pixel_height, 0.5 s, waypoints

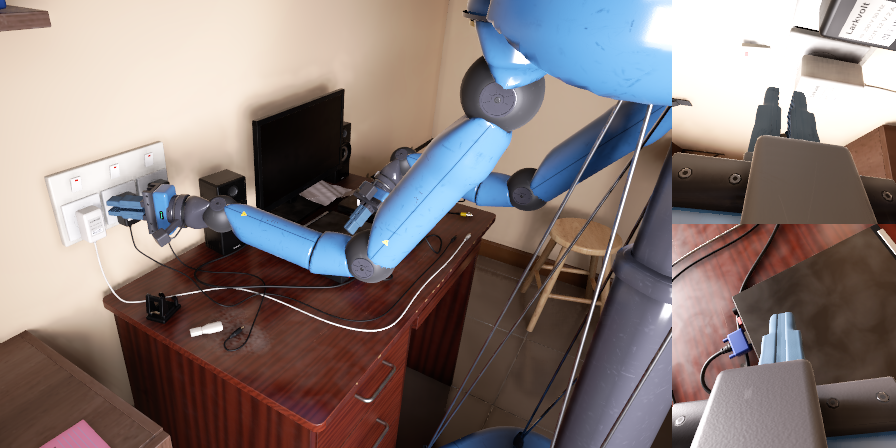R 58 604 1103, -61 64 -46, -61 0 79, 0. L -438 464 910, -100 0 10, 0 100 0, 11. Base. Camera 708, 2 48 88, 100 -3 0

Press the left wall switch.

R350226104 L089193278500513500489
